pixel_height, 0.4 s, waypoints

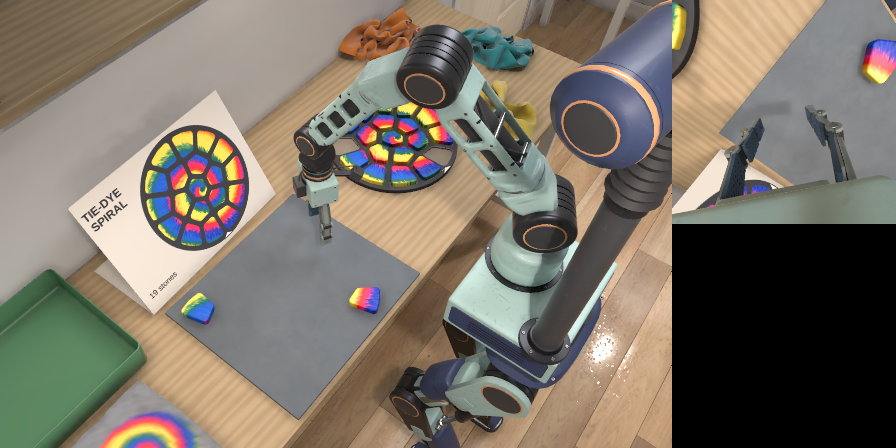R -34 1146 859, 0 100 1, 33 1 -94, 74. Base. Camera 1224, 0 80 60, 100 0 0

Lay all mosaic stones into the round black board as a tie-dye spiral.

R262255077500454501500 B500500500
